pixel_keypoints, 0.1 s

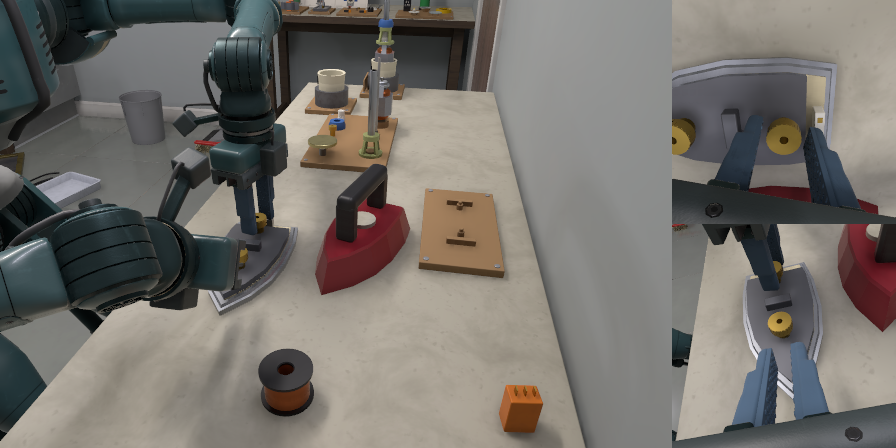R -132 40 566, 14 7 99, 98 9 -15, 13. L -109 -9 705, 1 86 52, 42 -47 78, 34. Base. Camera 401, 0 -86 -51

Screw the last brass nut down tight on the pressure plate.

L413368499422475502419505496
